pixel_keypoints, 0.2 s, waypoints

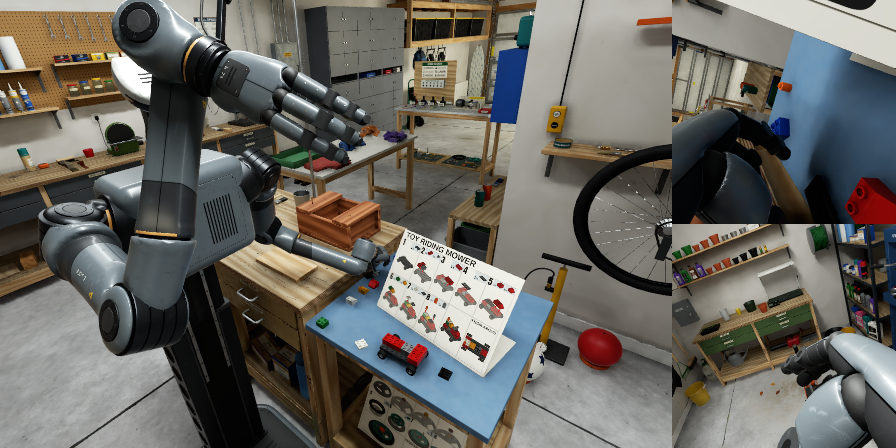R -6 -129 422, 78 30 55, 42 40 -81, 96, tips 17 -13 122, 29 106 123, 6 107 125, -18 107 121. L 157 171 1398, -18 55 81, -83 35 -43, 55, tips 17 3 124, 28 -93 125, 6 -44 75, -13 -40 67. Base. Camera 1687, -7 -89 -46

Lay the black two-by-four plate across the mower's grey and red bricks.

R403259500t500500500i500500500m500500500r500500500 L546542502531567504544558501t500494501i499506500m500501498r500500499 B500500500
